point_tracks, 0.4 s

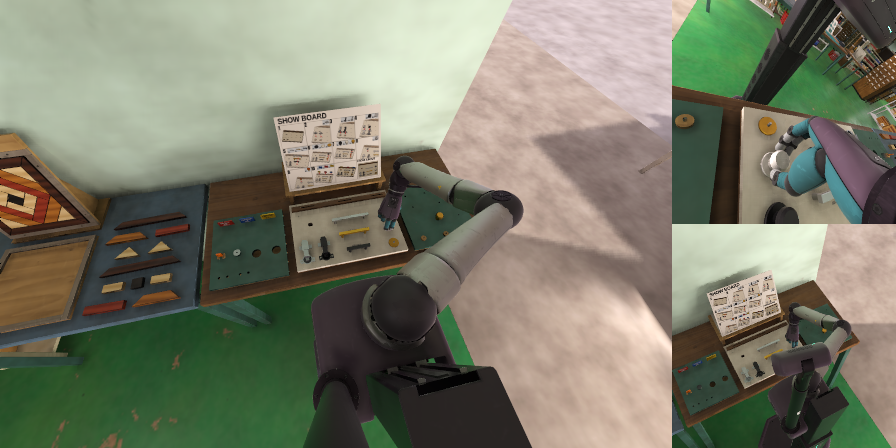R 220 -4 950, 1 50 86, -35 81 -47, 26, tips 15 24 124, 24 65 126, 7 66 125, -10 42 56, -22 42 51. Base. Head -12 60. Camera 1754, 0 -50 -87
0: (394.8, 205.5, 0.846)
1: (389.9, 217.5, 0.961)
2: (387.2, 226.7, 0.939)
3: (0.015, 0.024, 0.124)
4: (0.024, 0.065, 0.126)
5: (0.007, 0.066, 0.125)
6: (-0.010, 0.042, 0.056)
7: (-0.022, 0.042, 0.051)
base: (0.000, 0.000, 0.000)
head: (-0.201, 1.049)

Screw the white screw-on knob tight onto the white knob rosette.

0: (395.1, 205.6, 0.847)
1: (384.5, 217.1, 0.963)
2: (393.3, 226.7, 0.940)
3: (0.014, 0.021, 0.124)
4: (0.024, 0.071, 0.126)
5: (0.007, 0.071, 0.125)
6: (-0.010, 0.042, 0.057)
